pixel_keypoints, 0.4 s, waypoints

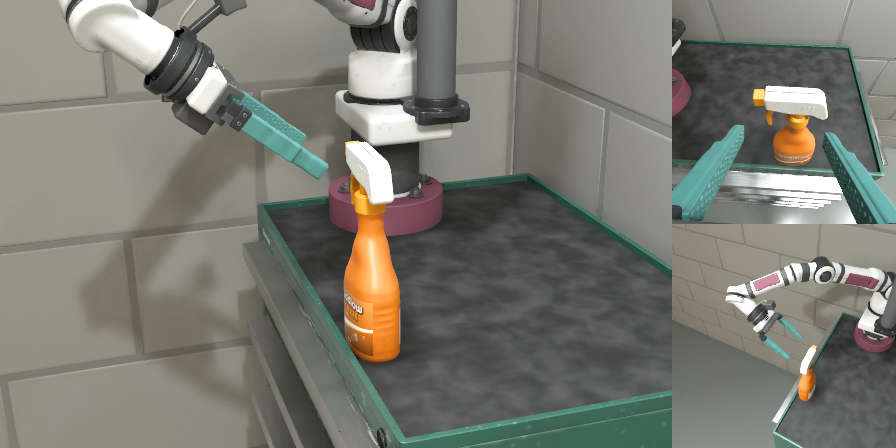R -34 -75 991, 75 48 46, 27 40 -87, 80. Camera 1474, -2 -93 -36

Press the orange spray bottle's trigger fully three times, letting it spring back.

R368266492449348493471396493
